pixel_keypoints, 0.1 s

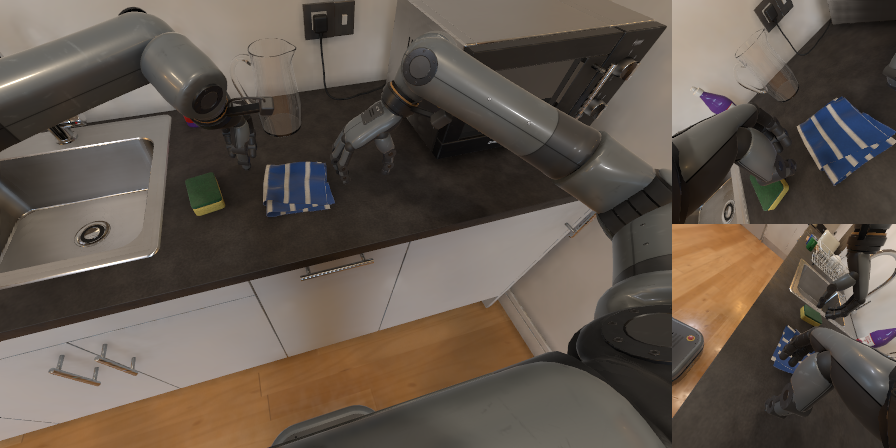R 58 -105 597, 8 59 80, -99 13 1, 62, tips 17 8 124, 27 86 125, 6 86 125, -16 86 121. L -174 -130 582, 1 66 76, 10 75 -65, 20, tips 17 -28 123, 25 -65 125, 6 -65 125, -14 -66 121. Camera 515, 0 -60 -80

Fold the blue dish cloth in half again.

R528342500547416500510424500t500500500i500500500m500501500r500499500 L381314436399421437401398448t500500500i500500500m500500500r500500500
